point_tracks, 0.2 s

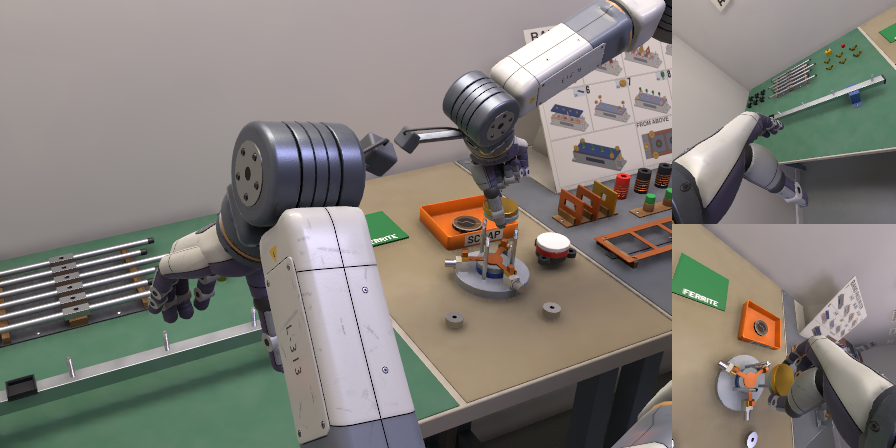R 235 -23 1113, 30 85 44, 15 -49 86, 29, tips 15 16 124, 15 75 125, 7 45 63, -10 42 56, -22 41 51. L -89 92 684, 0 86 50, 72 35 -61, 96, tips 15 12 123, 21 -106 124, 4 -106 125, -13 -107 122, -28 -104 102. Base. Camera 665, -1 -86 -50
0: (479.9, 131.9, 1.060)
1: (498.5, 215.1, 1.092)
2: (497.4, 198.8, 1.134)
3: (0.015, 0.016, 0.124)
4: (0.015, 0.075, 0.125)
5: (0.007, 0.045, 0.063)
6: (-0.010, 0.042, 0.056)
7: (-0.022, 0.041, 0.051)
10: (224.1, 209.1, 0.624)
11: (278.4, 357.0, 0.649)
12: (194.9, 300.5, 0.719)
13: (0.015, 0.012, 0.123)
14: (0.021, -0.106, 0.124)
15: (0.004, -0.106, 0.125)
16: (-0.013, -0.107, 0.122)
17: (-0.028, -0.104, 0.102)
base: (0.000, 0.000, 0.000)

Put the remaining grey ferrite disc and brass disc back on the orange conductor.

0: (478.8, 141.6, 1.068)
1: (496.4, 221.3, 1.107)
2: (495.5, 209.9, 1.136)
3: (0.015, 0.027, 0.123)
4: (0.016, 0.065, 0.124)
6: (-0.011, 0.042, 0.056)
7: (-0.021, 0.041, 0.051)
10: (224.1, 209.2, 0.623)
11: (278.5, 357.0, 0.649)
12: (195.0, 300.6, 0.719)
